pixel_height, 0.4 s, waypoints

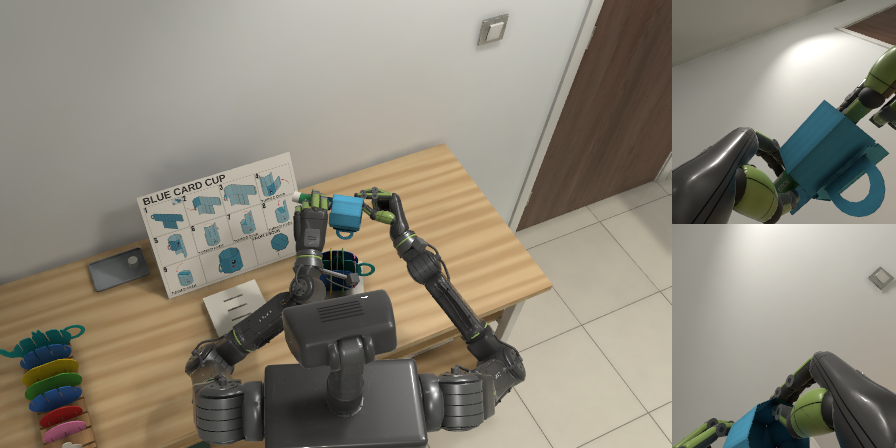R 96 1267 1075, -94 -7 32, 32 -35 88, 0, tips 15 40 124, 24 49 125, 6 51 125, -10 43 56, -22 42 51. L -5 1277 1066, -5 28 96, -10 95 -29, 20, tips 15 -29 124, 23 -64 125, 7 -65 125, -10 -42 57, -22 -41 52. Base. Camera 1643, 3 79 62, 100 -3 0

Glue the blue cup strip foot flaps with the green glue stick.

R358198376500500500500t508535480i493480490m499481488r500500500l500500500 L308201368500500500485t502493498i501502500m500504499r500500500l501501501 B500500500
